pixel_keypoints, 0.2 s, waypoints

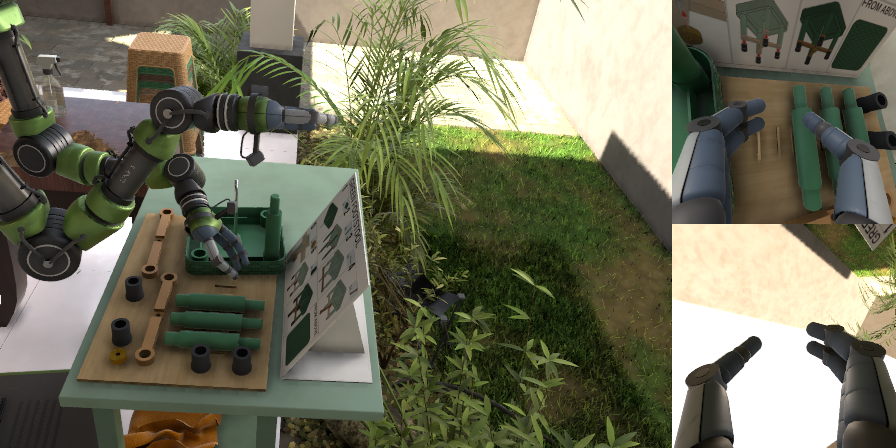R -31 -181 1093, 84 -2 54, -54 -14 83, 49, tips 0 -34 146, 12 33 147, -12 33 147. L -217 94 1373, 56 80 21, -11 32 -94, 41, tips 0 30 145, 12 -28 146, -12 -29 147. Base. Camera 950, 10 -82 -56

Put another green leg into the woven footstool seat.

R419335500493343498470343502t500500500i500500500m500500500 L377502468389589480395568484t500500500i500499500m500499500 B500500500
